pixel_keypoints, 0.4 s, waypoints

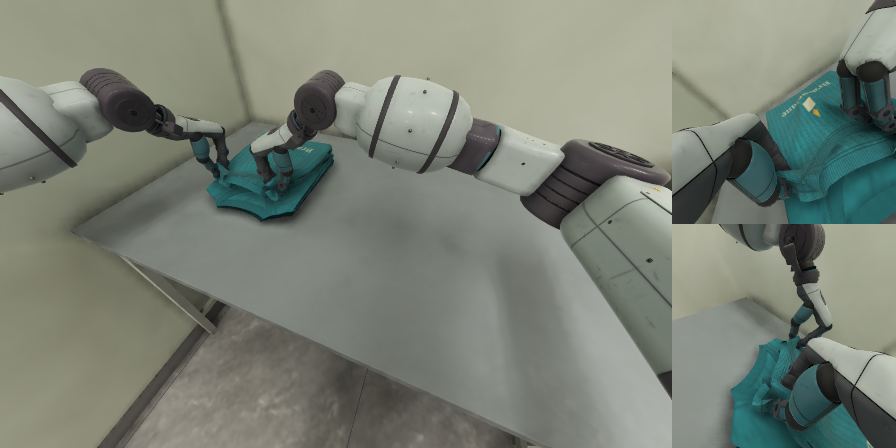R -158 -107 590, -8 67 74, -91 -35 22, 5, tips 26 41 153, 28 67 155, 6 66 154. L -327 -164 643, 3 63 78, -34 74 -58, 3, tips 16 -39 154, 26 -62 155, 6 -61 155. Base. Head 2 46. Camera 1223, 0 -70 -72

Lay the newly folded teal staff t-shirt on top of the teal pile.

R433381504442445504436442501t498524491i501482493m501493497 L364360501384421506387416498t508471490i503518493m500508496 B500500500
